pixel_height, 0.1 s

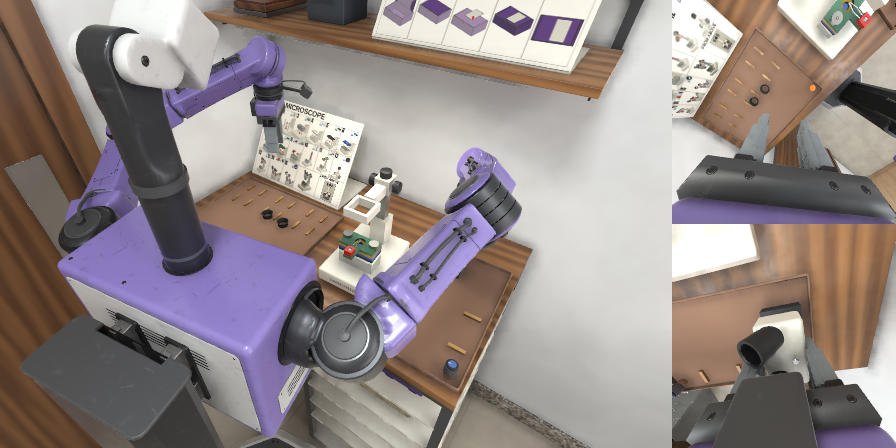R 334 682 773, 0 100 0, 57 0 82, 56. L -158 466 882, 1 100 1, -10 1 -100, 41. Base. Camera 812, 0 64 77, 100 0 0

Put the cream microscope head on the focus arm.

R460228146500500500490 L274142346
